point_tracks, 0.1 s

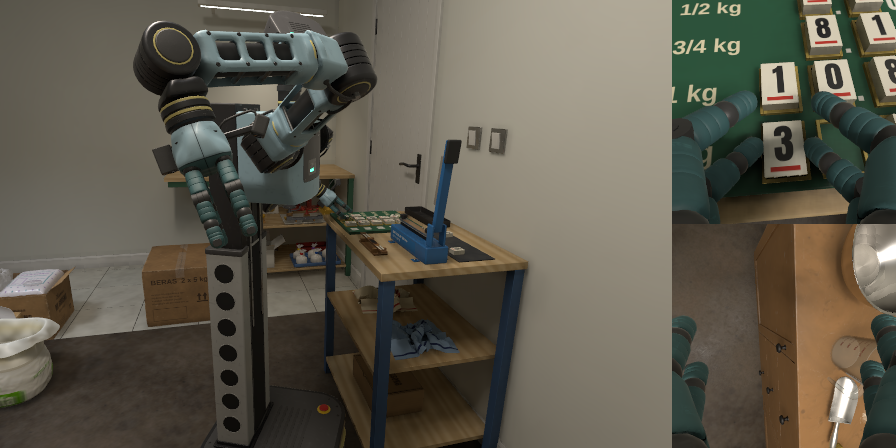R -127 9 512, 35 94 5, 23 -3 -97, 112, tips 19 -66 131, 19 66 131, -19 66 131, -19 -66 131. L 42 -50 1779, 74 60 31, 18 26 -95, 35, tips 19 25 131, 19 -26 131, -19 -23 130, -19 22 131. Base. Camera 468, 2 -96 -27
0: (196.3, 138.1, 0.506)
1: (232.5, 230.8, 0.576)
2: (231.1, 229.0, 0.448)
3: (0.019, -0.066, 0.131)
4: (0.019, 0.066, 0.131)
5: (-0.019, 0.066, 0.131)
6: (-0.019, -0.066, 0.131)
10: (323.8, 194.0, 1.742)
11: (346.0, 212.8, 1.753)
12: (343.4, 209.8, 1.805)
13: (0.019, 0.025, 0.131)
14: (0.019, -0.026, 0.131)
15: (-0.019, -0.023, 0.130)
16: (-0.019, 0.022, 0.131)
base: (0.000, 0.000, 0.000)

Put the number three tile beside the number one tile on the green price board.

0: (196.2, 138.1, 0.506)
1: (232.5, 230.9, 0.576)
2: (231.0, 229.0, 0.447)
10: (323.8, 193.7, 1.742)
11: (346.0, 212.7, 1.752)
12: (343.4, 209.5, 1.805)
13: (0.019, 0.026, 0.131)
14: (0.019, -0.027, 0.131)
15: (-0.019, -0.026, 0.131)
16: (-0.019, 0.025, 0.130)
